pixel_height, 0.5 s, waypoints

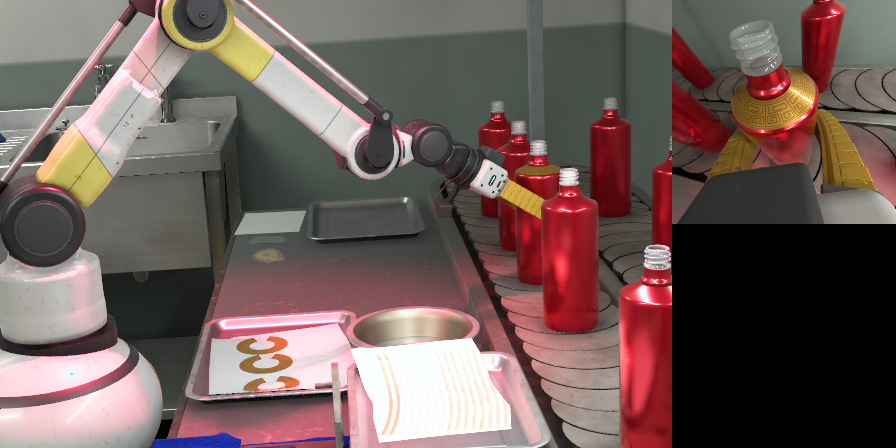R 323 478 1845, 78 57 27, 32 0 -95, 81. Camera 647, -2 25 97, 100 7 0

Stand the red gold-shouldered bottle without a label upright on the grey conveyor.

R543213168500500500530
